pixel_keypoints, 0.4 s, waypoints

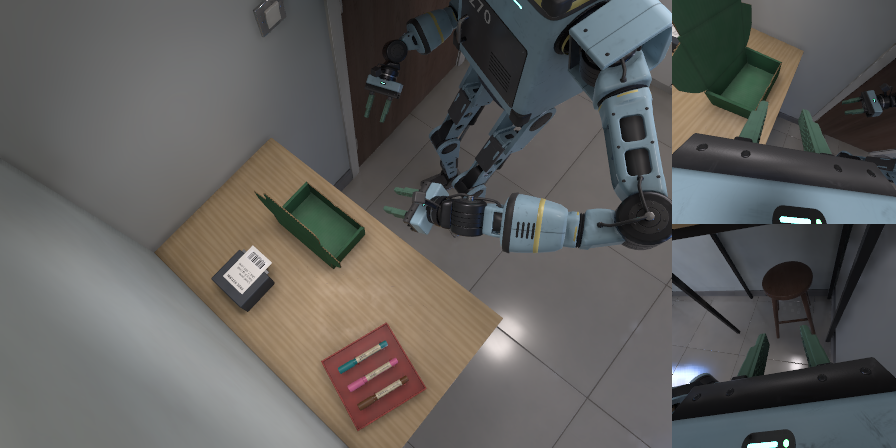R 128 -355 1508, -27 91 30, -91 -35 23, 44. L 143 -57 1113, -65 -20 73, 50 -84 22, 44. Base. Camera 2040, -10 -35 -93

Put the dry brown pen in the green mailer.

R549284500 L598478498566450502553481501
